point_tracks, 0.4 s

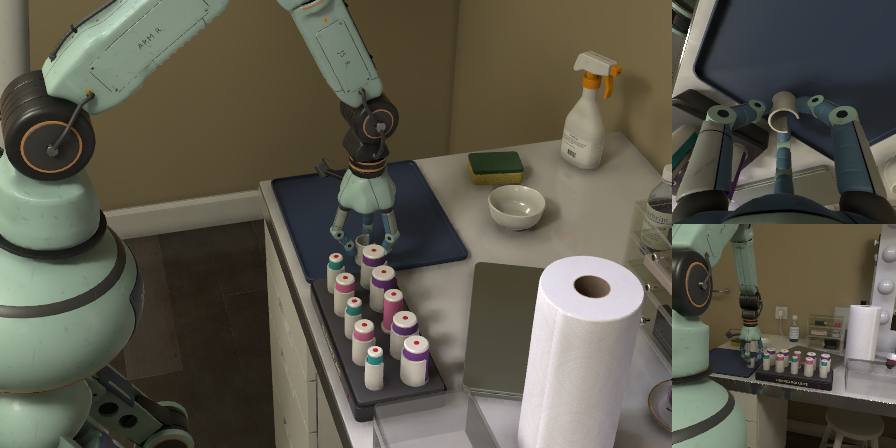R 49 34 1774, 0 81 58, 91 -23 33, 30, tips 0 -23 147, 20 12 147, -20 12 147. Base. Camera 1101, 0 -81 -58
0: (366.3, 183.4, 1.704)
1: (350.9, 247.4, 1.766)
2: (378.4, 240.2, 1.782)
3: (0.000, -0.023, 0.147)
4: (0.020, 0.012, 0.147)
5: (-0.020, 0.012, 0.147)
base: (0.000, 0.000, 0.000)

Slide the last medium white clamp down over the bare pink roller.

0: (366.4, 179.4, 1.700)
1: (355.7, 242.5, 1.764)
2: (373.9, 237.7, 1.775)
3: (0.000, -0.011, 0.141)
4: (0.005, 0.004, 0.139)
5: (-0.005, 0.003, 0.139)
